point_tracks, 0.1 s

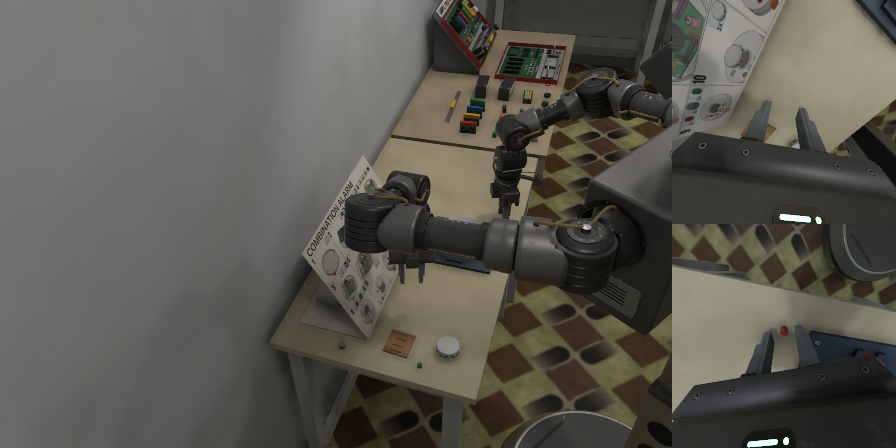R 505 -30 1812, 9 75 65, 3 65 -76, 30. L 194 138 1540, 9 75 65, 100 -4 -8, 36. Base. Camera 1227, -9 -76 -65
0: (506.5, 181.4, 1.734)
1: (500.7, 208.0, 1.831)
2: (504.8, 218.6, 1.793)
10: (410.3, 242.5, 1.462)
11: (421.5, 276.4, 1.538)
12: (399.6, 277.2, 1.543)
base: (0.000, 0.000, 0.000)

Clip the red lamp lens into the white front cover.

0: (506.3, 184.0, 1.740)
1: (500.5, 210.4, 1.837)
2: (504.6, 221.0, 1.799)
10: (410.3, 242.5, 1.462)
11: (421.6, 276.5, 1.538)
12: (399.7, 277.3, 1.543)
